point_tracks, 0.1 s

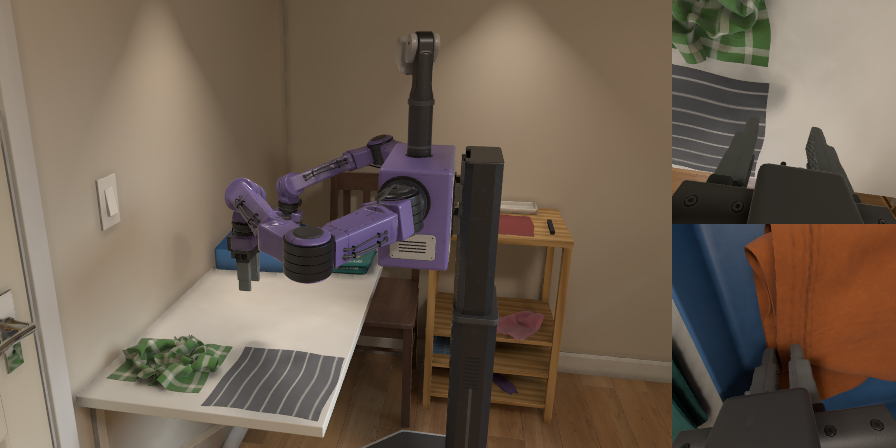R -174 70 2091, -11 94 32, -99 -14 8, 15. L -208 137 1478, 0 95 31, 21 -30 93, 51. Base. Camera 1526, 0 -95 -31
0: (287.0, 210.3, 2.052)
1: (289.0, 244.4, 2.090)
2: (279.0, 242.9, 2.093)
10: (246.2, 232.5, 1.441)
11: (253.4, 274.2, 1.511)
12: (243.4, 285.6, 1.445)
base: (0.000, 0.000, 0.000)

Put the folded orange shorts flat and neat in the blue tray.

0: (283.2, 203.8, 2.036)
1: (290.6, 238.8, 2.072)
2: (272.1, 236.6, 2.077)
10: (246.3, 232.6, 1.441)
11: (253.4, 274.2, 1.510)
12: (243.4, 285.6, 1.444)
